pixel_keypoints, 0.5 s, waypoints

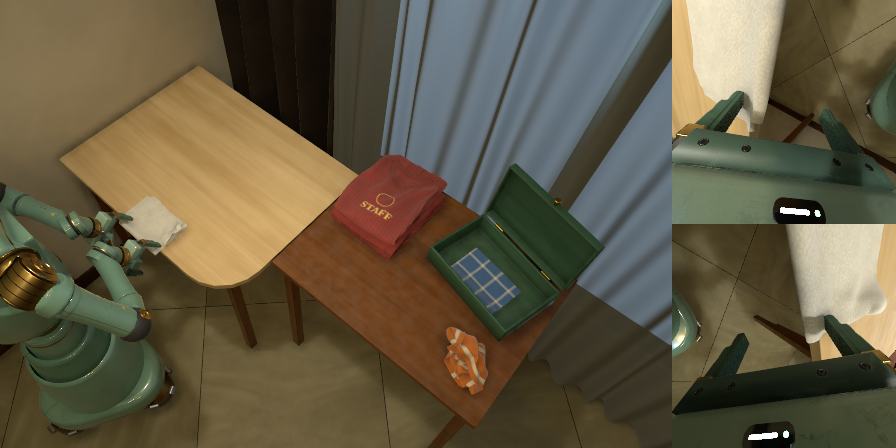R -641 119 1845, 35 10 93, 57 -82 -12, 106. L -757 28 1899, 35 11 93, -56 82 11, 106. Base. Camera 1615, 2 -54 -84

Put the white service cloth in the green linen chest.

R290550505313557505322527498 L261507506286518506294487499 B500500500
